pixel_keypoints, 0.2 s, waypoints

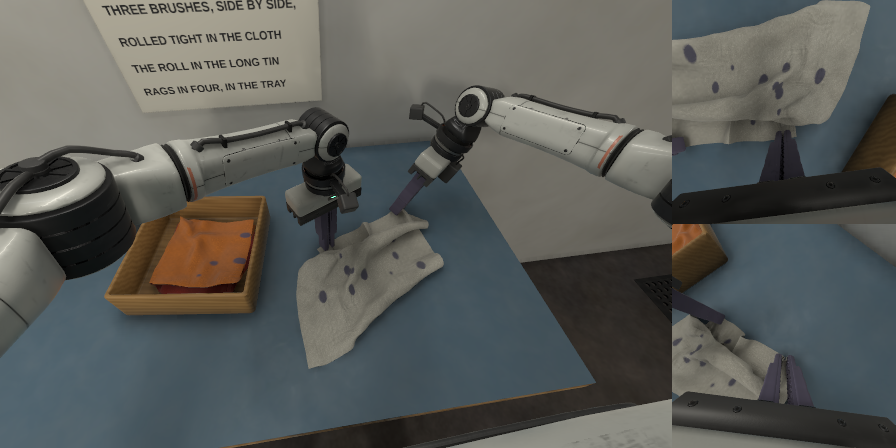R 141 -40 680, -38 60 71, 58 -45 68, 10. L -20 37 629, 0 64 77, -82 44 -37, 2. Base. Head -10 50. Camera 519, 0 -64 -76

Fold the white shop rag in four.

R595402468561466475565460469 L486452461482521464494510469 B500500500 E499500
